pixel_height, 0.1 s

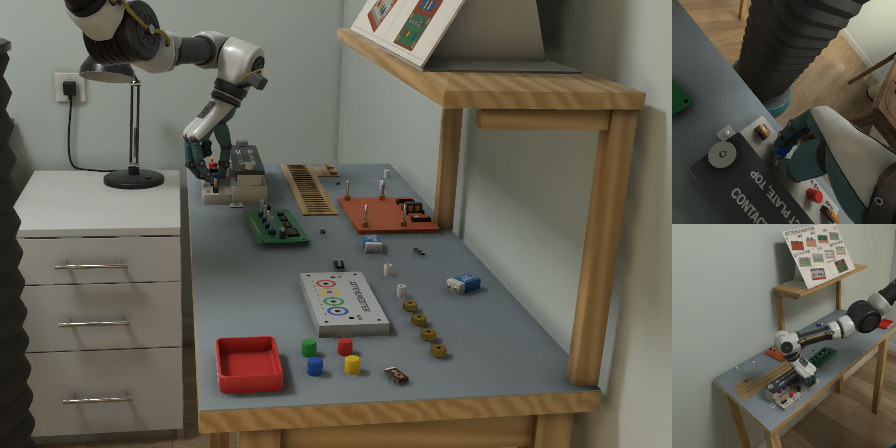R -215 431 1621, 18 98 3, -85 17 -49, 9, tips 16 34 124, 23 57 125, 6 59 125, -10 40 64, -21 39 57. Base. Camera 474, 1 31 95, 100 -4 0

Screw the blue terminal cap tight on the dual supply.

R213172044504516500491t502522491i498490496m500488495r500500497l501500499 B500500500
